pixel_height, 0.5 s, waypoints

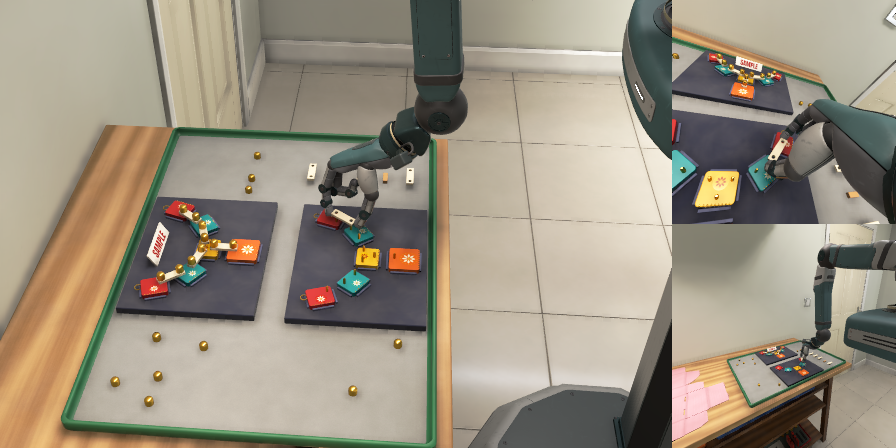R 5 894 1051, -17 95 -27, -85 0 53, 24, tips 15 19 124, 15 73 125, 6 44 67. Base. Camera 945, -1 66 75, 100 1 0

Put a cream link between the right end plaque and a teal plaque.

R343216045499502500485t500505499i501496499m500500500 B500500500
